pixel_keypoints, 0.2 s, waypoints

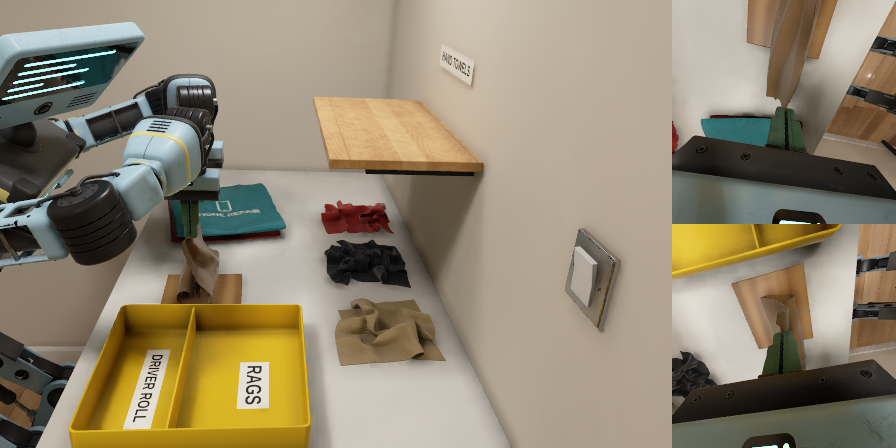R -284 13 1194, -7 91 40, -99 -2 -13, 2. L -304 -62 1342, -6 91 41, -99 -1 -12, 2. Base. Camera 661, 5 -92 -40

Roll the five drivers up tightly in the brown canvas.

R340428499350514500335514499 L348383501343460500356461501 B500500500
